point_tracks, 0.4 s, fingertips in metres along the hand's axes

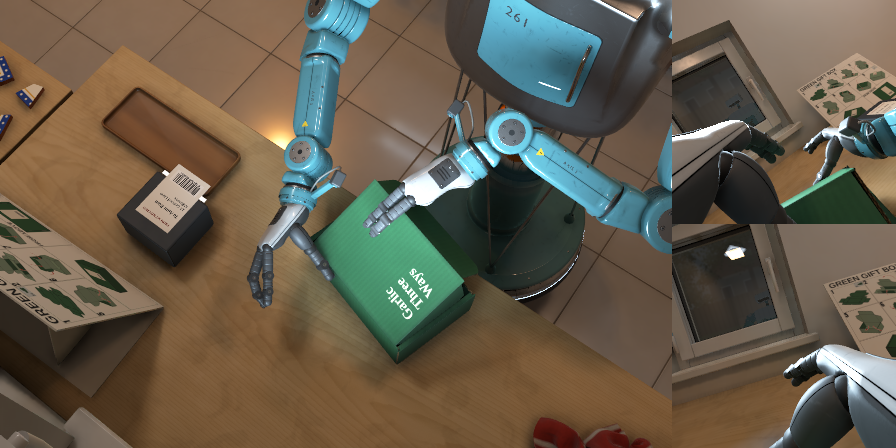R -65 103 1381, 34 94 1, -86 31 -41, 96, tips 16 -13 122, 21 106 124, 4 106 126. L 93 -19 1342, -48 50 72, 64 -36 68, 96, tips 15 8 123, 21 -104 125, 4 -105 125. Base. Camera 1382, -2 -42 -91
0: (271.2, 217.2, 1.380)
1: (326.0, 273.7, 1.405)
2: (264.6, 297.8, 1.357)
3 thumb: (0.016, -0.013, 0.122)
4 index: (0.021, 0.106, 0.124)
5 middle: (0.004, 0.106, 0.126)
10: (435.1, 170.6, 1.256)
11: (413.7, 199.1, 1.382)
12: (370.6, 224.2, 1.303)
13 thumb: (0.015, 0.008, 0.123)
14 index: (0.021, -0.104, 0.125)
15 middle: (0.004, -0.105, 0.125)
base: (0.000, 0.000, 0.000)

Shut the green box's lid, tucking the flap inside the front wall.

0: (272.6, 216.5, 1.381)
1: (327.4, 273.0, 1.406)
2: (266.1, 297.0, 1.358)
3 thumb: (0.017, -0.015, 0.121)
10: (428.7, 178.2, 1.267)
11: (397.8, 212.8, 1.381)
12: (363.2, 231.1, 1.299)
13 thumb: (0.015, 0.006, 0.124)
14 index: (0.021, -0.104, 0.124)
